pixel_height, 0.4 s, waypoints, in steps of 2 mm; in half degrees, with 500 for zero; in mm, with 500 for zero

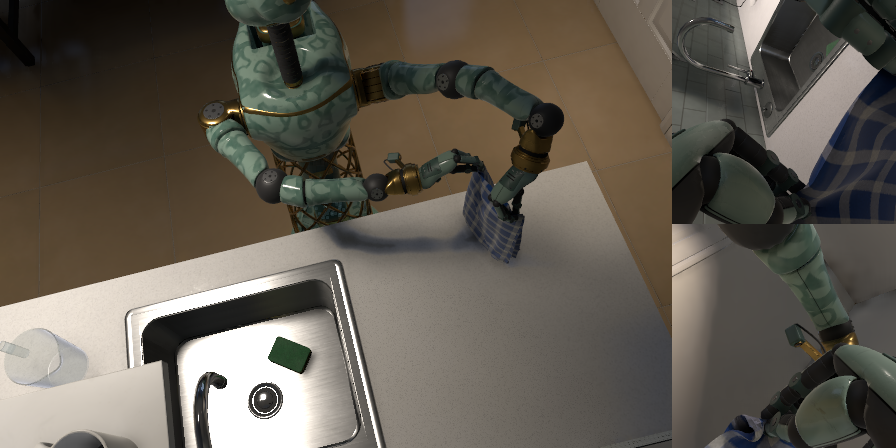R 164 1008 568, 87 48 10, 47 -88 5, 0, tips 10 35 104, 18 39 104, 5 44 106. L 217 1007 460, 26 93 -26, 82 -7 56, 0, tips 13 -29 104, 18 -40 105, 3 -38 106. Camera 2182, -10 91 41, 99 11 0

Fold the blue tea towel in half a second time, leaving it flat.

R478167583500503499500t507531481i498482489m500487493 L503222583500516496501t505467483i497522487m502511493
